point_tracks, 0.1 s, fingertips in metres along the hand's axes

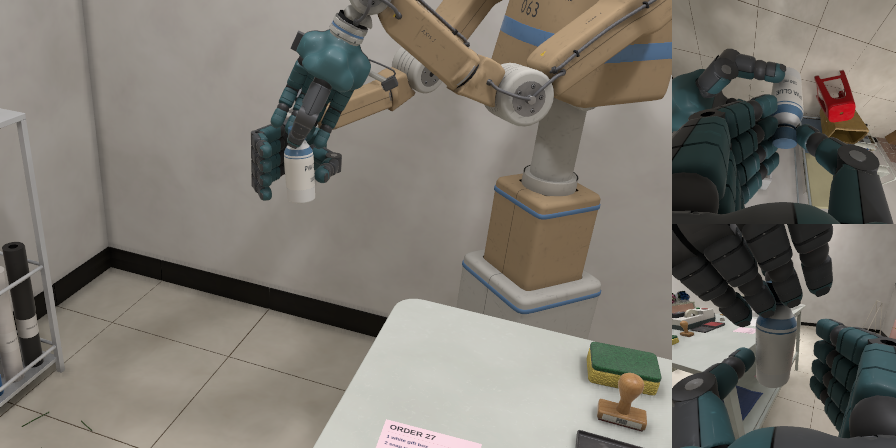R -79 -97 1264, -1 45 -89, -100 -4 -1, 77, tips 0 -53 181, 43 50 184, 14 50 184, -14 50 184, -43 50 184. L -63 -168 1207, -43 79 44, -9 45 -89, 20, tips 0 28 179, 43 -18 183, 14 -18 183, -14 -18 183, -43 -18 183. Camera 638, 5 -89 -45
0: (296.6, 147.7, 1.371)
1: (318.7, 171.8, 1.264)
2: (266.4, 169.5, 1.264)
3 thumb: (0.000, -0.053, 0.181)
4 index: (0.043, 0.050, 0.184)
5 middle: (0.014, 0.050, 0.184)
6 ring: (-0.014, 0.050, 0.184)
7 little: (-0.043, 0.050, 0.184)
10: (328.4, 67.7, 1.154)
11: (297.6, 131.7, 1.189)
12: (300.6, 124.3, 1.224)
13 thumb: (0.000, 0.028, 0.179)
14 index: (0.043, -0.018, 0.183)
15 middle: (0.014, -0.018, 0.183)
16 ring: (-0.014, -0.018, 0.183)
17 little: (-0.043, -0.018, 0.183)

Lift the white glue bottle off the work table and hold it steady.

0: (296.7, 147.7, 1.371)
1: (319.0, 172.0, 1.264)
2: (266.3, 169.6, 1.263)
10: (328.5, 67.5, 1.154)
11: (298.3, 130.1, 1.195)
12: (300.2, 125.5, 1.218)
13 thumb: (0.000, 0.004, 0.171)
14 index: (0.043, -0.008, 0.180)
15 middle: (0.014, -0.006, 0.178)
16 ring: (-0.014, -0.006, 0.178)
17 little: (-0.043, -0.008, 0.180)
